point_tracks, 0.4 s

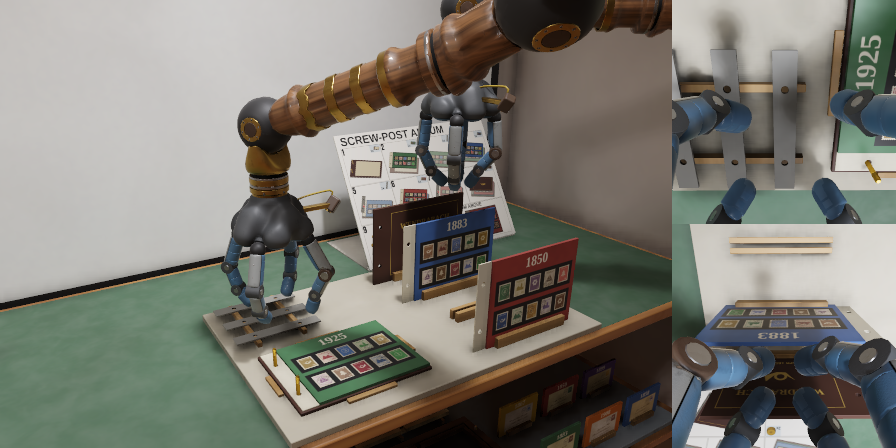R 215 -84 1021, 2 94 34, -96 -8 27, 28, tips 0 -24 179, 24 0 179, 0 24 179, -24 0 179. L -97 122 929, 2 94 34, 96 7 -27, 87, tips 0 59 179, 46 0 179, 0 -47 179, -47 0 179. Base. Camera 506, -2 -94 -34
0: (459.1, 108.6, 0.981)
1: (469.0, 177.0, 1.015)
2: (441.7, 175.5, 1.028)
3: (0.000, -0.024, 0.179)
4: (0.024, 0.000, 0.179)
5: (0.000, 0.024, 0.179)
6: (-0.024, 0.000, 0.179)
10: (271.1, 228.6, 0.888)
11: (306.6, 301.5, 0.914)
12: (245.1, 294.4, 0.943)
13: (0.000, 0.059, 0.179)
14: (0.046, 0.000, 0.179)
15: (0.000, -0.047, 0.179)
16: (-0.047, 0.000, 0.179)
base: (0.000, 0.000, 0.000)

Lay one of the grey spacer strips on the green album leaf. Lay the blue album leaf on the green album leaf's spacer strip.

0: (459.1, 108.6, 0.981)
1: (468.9, 177.1, 1.015)
2: (441.7, 175.5, 1.028)
4: (0.024, 0.000, 0.178)
10: (271.1, 231.4, 0.890)
11: (297.8, 303.1, 0.920)
12: (253.4, 297.8, 0.940)
13: (0.000, 0.038, 0.179)
14: (0.035, 0.000, 0.179)
15: (0.000, -0.036, 0.179)
16: (-0.035, 0.000, 0.179)
